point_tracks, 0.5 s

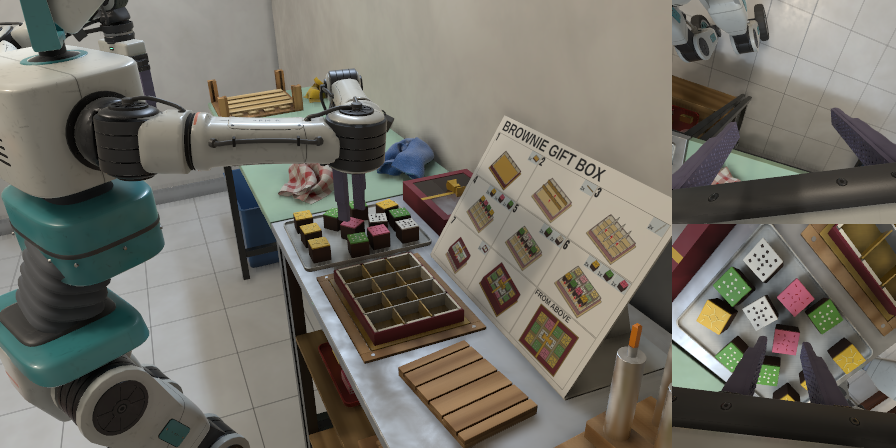R 33 -31 1238, 8 88 47, -56 43 -71, 47. L -464 -260 1391, 8 88 46, -72 -27 64, 128. Base. Camera 620, -8 -88 -47
0: (347.1, 154.3, 1.182)
1: (359.5, 201.8, 1.262)
2: (341.9, 214.9, 1.214)
10: (124.1, 59.8, 1.335)
11: (120.8, 107.0, 1.438)
12: (153.1, 116.7, 1.344)
base: (0.000, 0.000, 0.000)

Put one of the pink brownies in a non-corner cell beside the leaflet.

0: (347.5, 167.2, 1.192)
1: (359.2, 214.0, 1.271)
2: (343.0, 226.5, 1.226)
10: (124.2, 59.8, 1.335)
11: (120.9, 107.0, 1.438)
12: (153.2, 116.8, 1.344)
